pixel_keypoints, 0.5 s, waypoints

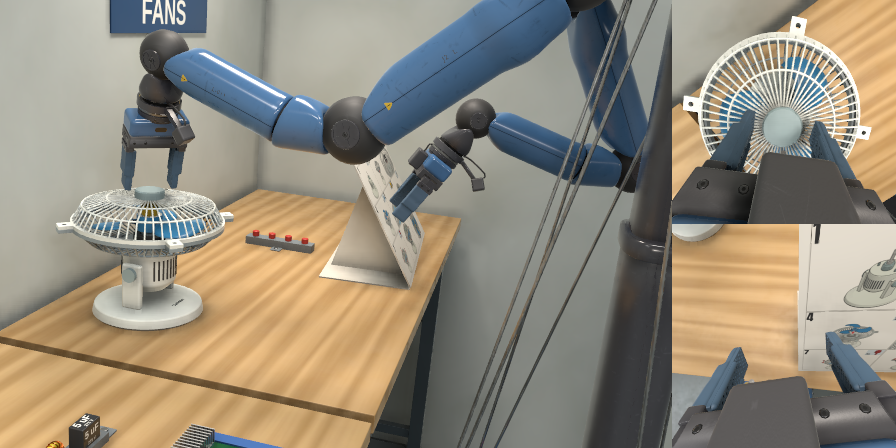R 126 -34 1447, -63 75 22, 2 -27 96, 94. L -314 -75 1240, -23 82 52, 87 -6 49, 66. Base. Camera 1376, 8 -96 -27

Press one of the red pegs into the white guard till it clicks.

R602403500 L393334488398427491354434478 B500500500
